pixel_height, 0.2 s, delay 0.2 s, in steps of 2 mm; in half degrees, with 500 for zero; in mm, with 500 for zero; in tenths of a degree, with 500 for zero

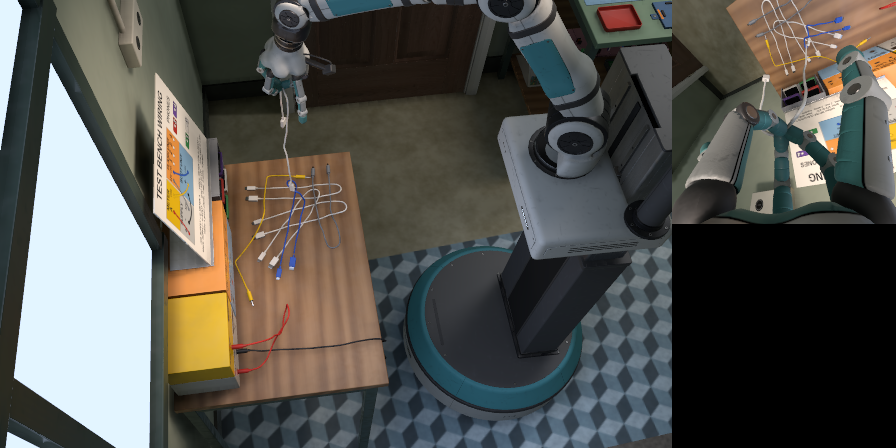R -133 1135 1004, -20 98 4, -94 -18 -31, 0, tips 0 -7 134, 89 -29 145, 5 4 134, -6 3 134, -100 -32 140. Base. Camera 2360, 0 87 50, 100 0 0

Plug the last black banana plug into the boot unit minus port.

R280078630501500504501t500514487i500500500m491489488r511490489l499500500 B500500500
